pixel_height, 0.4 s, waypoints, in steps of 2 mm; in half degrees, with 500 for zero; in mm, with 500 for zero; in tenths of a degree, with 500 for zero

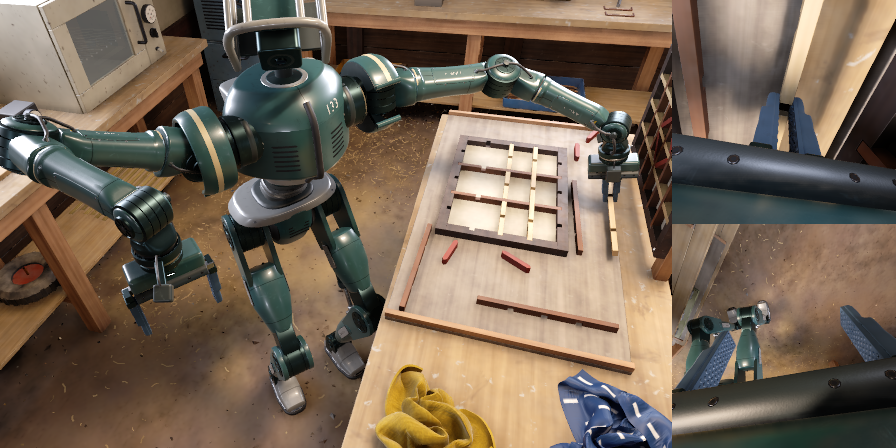R -286 645 525, 0 100 0, -85 0 -52, 110. L 681 868 1041, 21 98 -7, 92 -22 -31, 11. Base. Camera 1715, -3 67 75, 100 5 0

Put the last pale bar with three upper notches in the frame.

R181309535 L594184439500500500489 B500500500
